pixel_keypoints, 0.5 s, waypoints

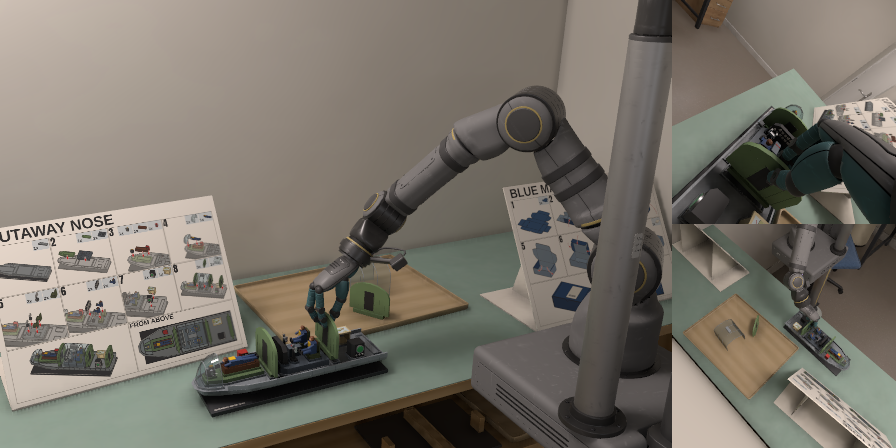R -16 170 1303, -8 95 30, -89 7 -45, 0, tips 13 33 104, 17 45 106, 4 45 105. Base. Camera 710, 2 -94 -34

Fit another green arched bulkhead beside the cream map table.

R494552504495646503485649503t502517493i500487495m500494497 B500500500
